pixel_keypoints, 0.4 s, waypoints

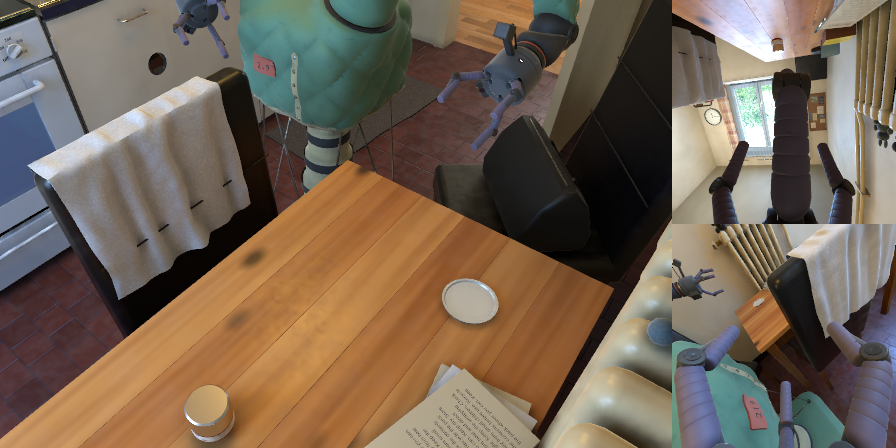R -262 -393 1151, 41 80 -44, -89 25 -37, 102. L 210 -161 855, -66 69 -28, 75 64 -18, 102. Camera 757, -1 -71 -71

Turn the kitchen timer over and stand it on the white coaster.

R361173500407219501348230499 L660354576649453580594388578
